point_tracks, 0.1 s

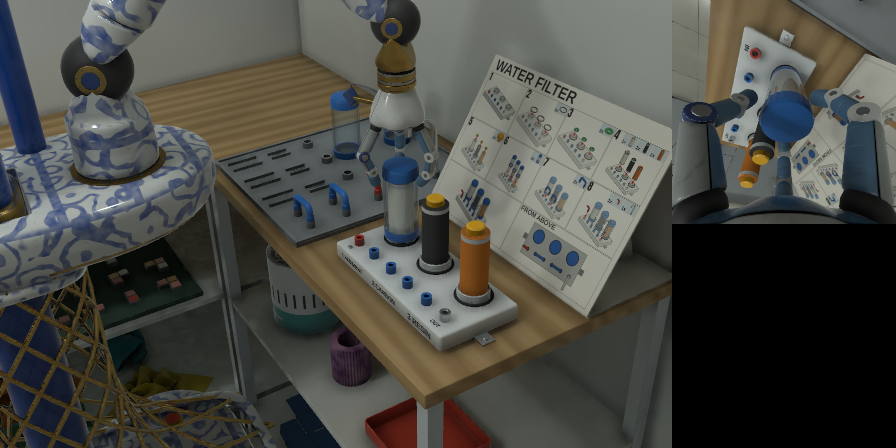R 103 -85 1325, 6 85 52, 92 -25 31, 67, tips 0 -42 147, 36 20 146, -36 21 146. Base. Camera 782, -6 -85 -52
0: (396.3, 102.9, 1.263)
1: (373.9, 177.3, 1.312)
2: (421.3, 164.9, 1.339)
3: (0.000, -0.042, 0.147)
4: (0.036, 0.020, 0.146)
5: (-0.036, 0.021, 0.146)
base: (0.000, 0.000, 0.000)

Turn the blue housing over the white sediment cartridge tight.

0: (396.8, 103.1, 1.263)
1: (381.8, 181.9, 1.297)
2: (413.2, 160.9, 1.353)
4: (0.035, 0.020, 0.146)
